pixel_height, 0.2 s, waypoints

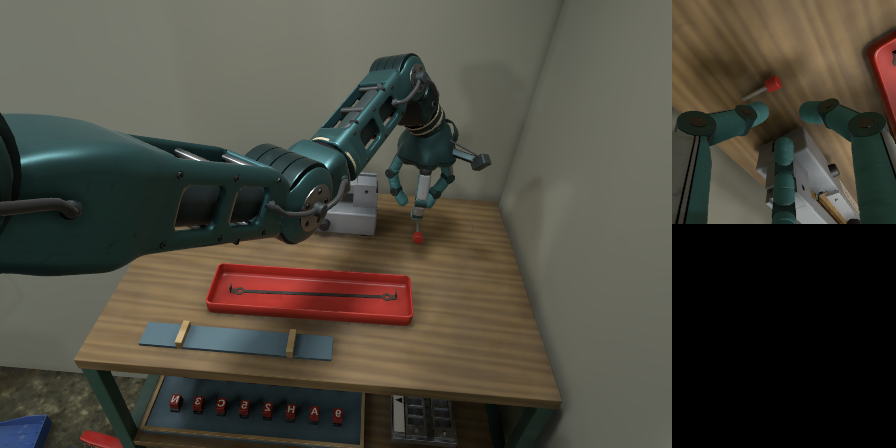R 157 482 655, -1 100 0, -92 -1 -40, 33, tips 0 -25 153, 21 12 153, -21 12 152. Base. Camera 574, 2 63 78, 100 -4 0

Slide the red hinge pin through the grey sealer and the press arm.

R422220059500500499501t500500500i500500500m500500500 B500500500
